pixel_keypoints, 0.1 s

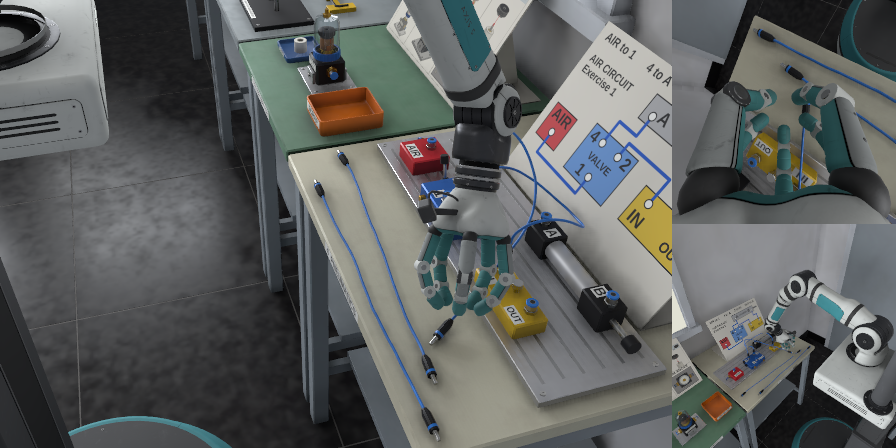R 164 101 966, -12 99 10, 16 -8 98, 40, tips 0 -28 147, 27 -8 147, 16 23 147, -17 23 146, -27 -9 146. Base. Camera 771, 0 -77 -64

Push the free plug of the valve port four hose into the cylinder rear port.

R634482506612617505616607508t500500500i500500500m500500500r500500500l500500500 B500500500
